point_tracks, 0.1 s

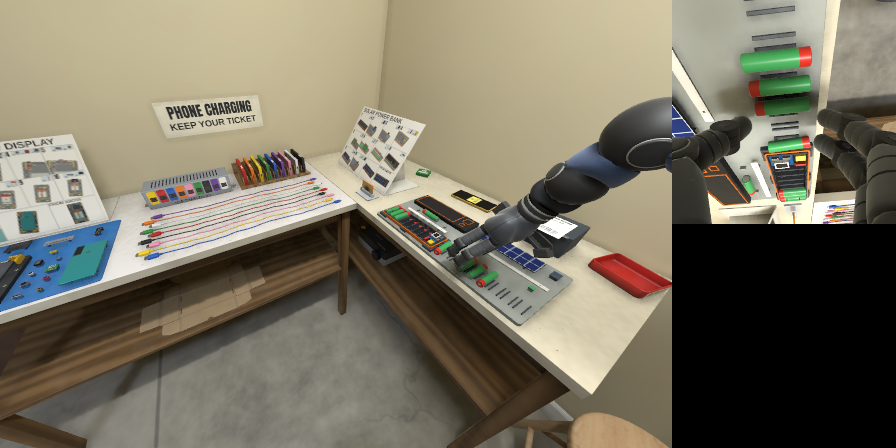R 352 76 593, -18 56 81, -93 16 -32, 69, tips 0 -46 176, 15 45 178, -15 45 178. Camera 476, -1 -80 -60
0: (506.8, 227.2, 0.495)
1: (482.6, 248.8, 0.607)
2: (457.2, 255.7, 0.578)
3: (0.000, -0.046, 0.176)
4: (0.015, 0.045, 0.178)
5: (-0.015, 0.045, 0.178)

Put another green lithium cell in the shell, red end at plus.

0: (504.4, 231.1, 0.503)
1: (481.0, 251.7, 0.614)
2: (455.7, 258.8, 0.586)
3: (0.000, -0.046, 0.177)
